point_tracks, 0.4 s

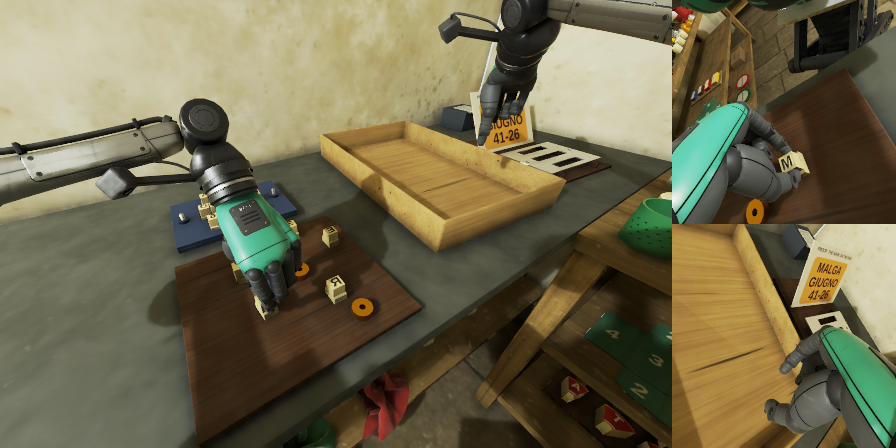R 289 -177 512, 4 81 58, 44 -53 72, 20, tips 16 22 124, 15 71 126, 7 43 74, -10 41 66, -22 39 60. L -98 99 353, 2 81 59, -64 -44 63, 8, tips 15 -29 125, 16 -61 127, 6 -44 74, -10 -40 66, -21 -39 60. Base. Head 3 14. Camera 327, -2 -81 -59
0: (502.5, 61.5, 0.442)
1: (481.6, 136.1, 0.497)
2: (482.2, 130.3, 0.526)
3: (0.016, 0.022, 0.124)
4: (0.015, 0.071, 0.126)
5: (0.007, 0.043, 0.074)
6: (-0.010, 0.041, 0.066)
7: (-0.022, 0.039, 0.060)
10: (243.0, 225.0, 0.282)
11: (258.2, 290.1, 0.362)
12: (268.0, 302.9, 0.344)
13: (0.015, -0.029, 0.125)
14: (0.016, -0.061, 0.127)
15: (0.006, -0.044, 0.074)
16: (-0.010, -0.040, 0.066)
17: (-0.021, -0.039, 0.060)
base: (0.000, 0.000, 0.000)
head: (0.050, 0.248)

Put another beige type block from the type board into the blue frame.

0: (502.4, 61.6, 0.443)
1: (481.5, 136.2, 0.498)
2: (482.2, 130.4, 0.527)
7: (-0.021, 0.039, 0.060)
10: (242.3, 221.7, 0.281)
11: (259.1, 289.6, 0.357)
12: (266.0, 298.7, 0.345)
13: (0.017, -0.051, 0.117)
14: (0.019, -0.040, 0.118)
15: (0.006, -0.044, 0.070)
16: (-0.010, -0.040, 0.062)
17: (-0.020, -0.039, 0.055)
